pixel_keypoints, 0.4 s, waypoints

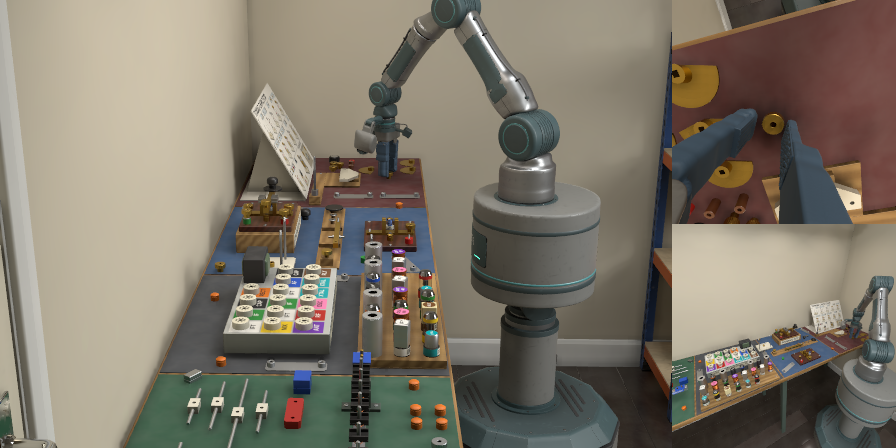R 149 -159 3104, 1 95 32, -53 28 -80, 34. Base. Camera 1626, -1 -95 -32

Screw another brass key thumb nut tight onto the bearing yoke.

R548369502551423500544428503 B500500500
